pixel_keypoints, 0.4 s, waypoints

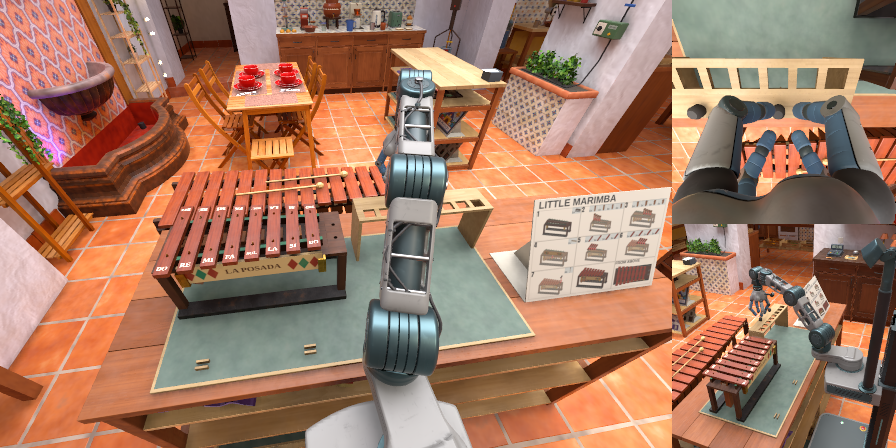R 177 -123 813, 0 74 68, -80 -41 44, 39, tips 0 -29 158, 29 0 157, 0 29 157, -29 0 157. Base. Head -8 43. Camera 723, 0 -73 -68

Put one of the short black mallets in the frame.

R567394535570453531550442534t500500501i500500500m500500500r500500500 B500500500
